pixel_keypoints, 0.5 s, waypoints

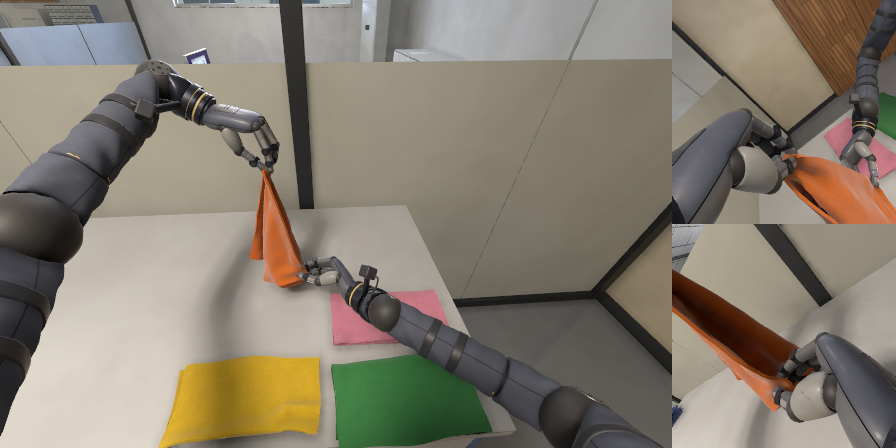R -82 118 655, -98 8 18, 10 -61 79, 1, tips 16 41 122, 21 57 124, 4 58 124, -12 55 121, -28 58 110. L -145 -117 549, 35 75 57, -94 24 25, 0, tips 19 -46 122, 24 -58 126, 4 -52 123, -12 -50 122, -28 -52 110. Base. Head 0 38. Camera 1437, 0 -79 -62

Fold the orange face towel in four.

R514567500465574505466567496t503525488i499485494m501492497r500498500l501497500 L395325500t500478488i495520491m500504498r500499500l500499500 E500501
